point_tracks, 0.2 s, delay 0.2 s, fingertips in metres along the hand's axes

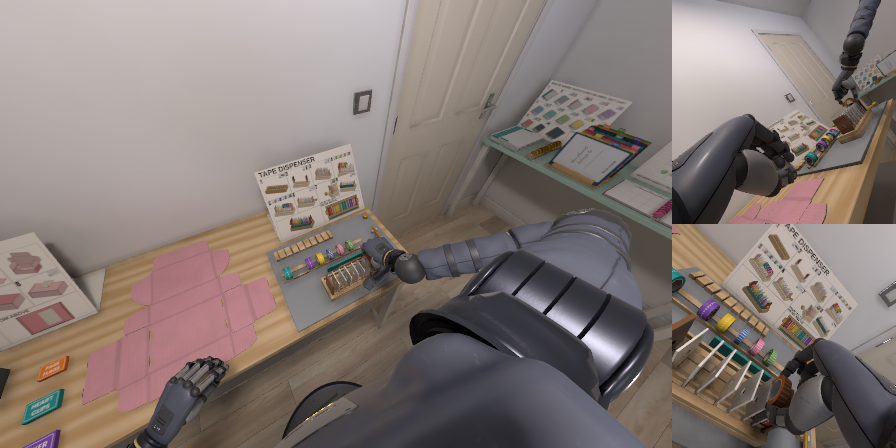R 109 119 751, -4 45 89, -47 -79 38, 25, tips 15 18 124, 15 72 126, 6 45 63, -10 43 56, -22 42 51. L -272 349 528, 35 -12 93, -28 93 23, 5, tips 15 -37 125, 21 -57 125, 4 -57 126, -13 -58 122, -28 -59 109. Base. Head -34 49. Camera 759, 0 -66 -75
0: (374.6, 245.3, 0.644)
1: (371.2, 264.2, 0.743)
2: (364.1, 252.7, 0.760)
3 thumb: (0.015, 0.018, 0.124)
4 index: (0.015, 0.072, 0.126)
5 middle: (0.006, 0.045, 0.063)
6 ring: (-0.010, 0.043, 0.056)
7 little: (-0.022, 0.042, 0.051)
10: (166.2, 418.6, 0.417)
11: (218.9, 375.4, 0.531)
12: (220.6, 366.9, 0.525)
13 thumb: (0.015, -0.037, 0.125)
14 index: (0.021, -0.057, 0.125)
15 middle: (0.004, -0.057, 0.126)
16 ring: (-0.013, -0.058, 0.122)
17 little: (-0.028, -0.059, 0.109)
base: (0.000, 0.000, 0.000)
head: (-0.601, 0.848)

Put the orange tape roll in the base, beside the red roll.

0: (376.3, 245.7, 0.651)
1: (369.9, 263.0, 0.750)
2: (365.3, 255.4, 0.762)
3 thumb: (0.016, 0.031, 0.122)
4 index: (0.016, 0.059, 0.124)
10: (166.0, 418.8, 0.416)
11: (218.7, 375.5, 0.531)
12: (220.4, 367.2, 0.525)
15 middle: (0.004, -0.056, 0.125)
16 ring: (-0.012, -0.058, 0.122)
head: (-0.599, 0.848)
